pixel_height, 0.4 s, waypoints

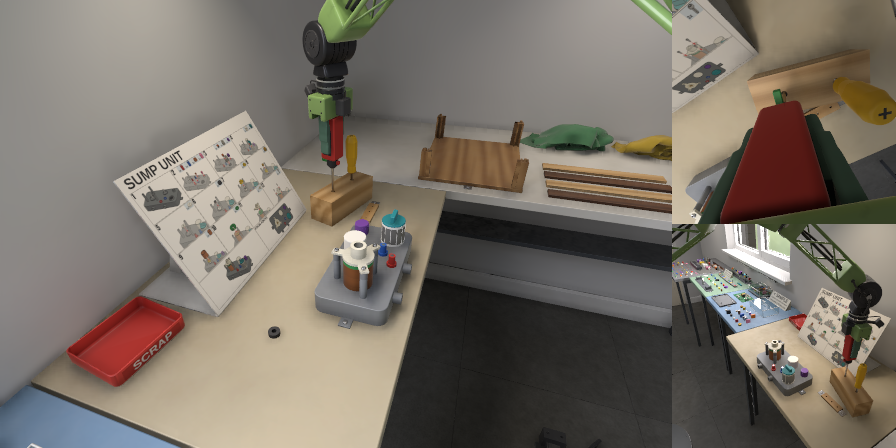R -15 360 913, 0 100 0, 60 0 80, 41. Camera 546, -1 53 85, 100 2 0

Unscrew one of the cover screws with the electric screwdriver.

R335131242500500500490
